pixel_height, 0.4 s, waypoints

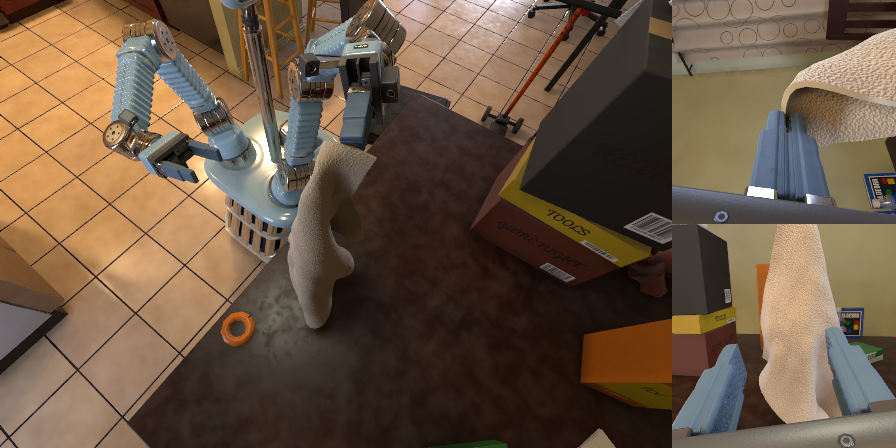R -241 506 387, 88 -20 -42, -45 -15 -88, 61. L 36 283 265, -18 -2 -98, 25 97 -7, 3. Camera 795, 4 89 46, 100 -5 0

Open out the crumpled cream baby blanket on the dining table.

R210169274505504502495 L349137513499475469497
